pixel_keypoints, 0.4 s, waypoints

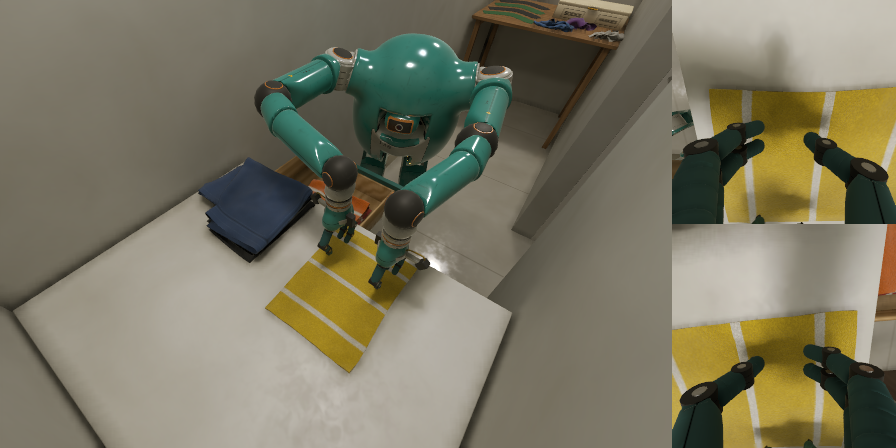R 2 50 803, -3 66 75, 63 -57 52, 42, tips 0 -30 145, 12 29 147, -12 29 147. L 118 125 742, -3 65 76, -64 57 -52, 42, tips 0 30 145, 12 -29 146, -12 -29 146. Base. Camera 1490, 2 -65 -76

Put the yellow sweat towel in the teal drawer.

R500491525493545525505527519t500500500i500500500m500500500 L554544528537600522552572527t500499500i500500500m500500500 B500500500
